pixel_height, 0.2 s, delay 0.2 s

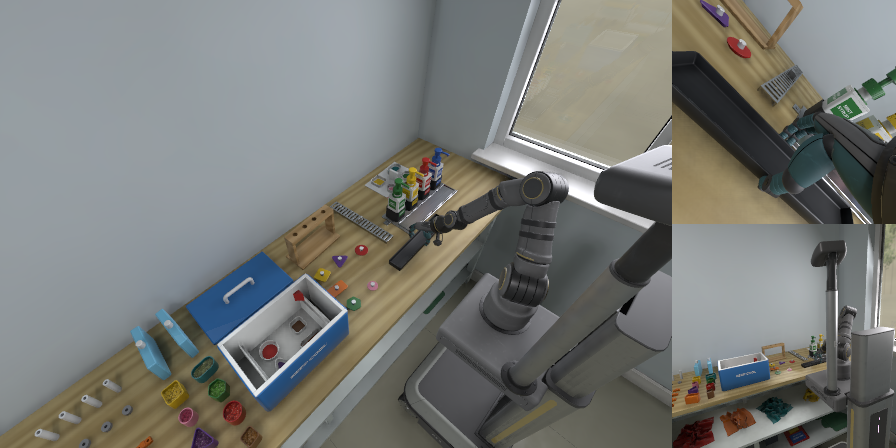R 269 1038 848, -4 100 4, -72 -5 70, 53, tips 13 6 104, 20 72 105, 5 72 105. Base. Camera 1059, -5 74 67, 100 6 0

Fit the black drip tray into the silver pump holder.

R419235036500500500483t501513499i500494500m500495499 B500500500
